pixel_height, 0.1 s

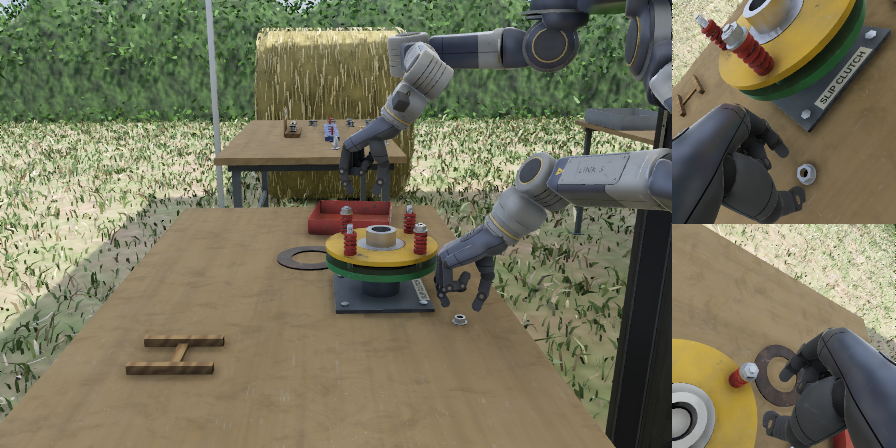R 50 241 1073, 0 100 1, -95 0 30, 21, tips 15 22 124, 15 72 126, 7 44 74, -10 40 66, -22 40 59. L 201 384 867, 1 100 0, 95 -1 -31, 20, tips 15 -22 124, 15 -72 125, 6 -43 74, -10 -40 66, -22 -39 59. Base. Camera 424, 0 28 96, 100 1 0

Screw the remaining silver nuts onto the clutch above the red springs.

R383182185500466499499t500500500i500499500m500500500l500500500 L460299041500500500499t500500500i500500500m500499500r500500500l500500500 B500500500
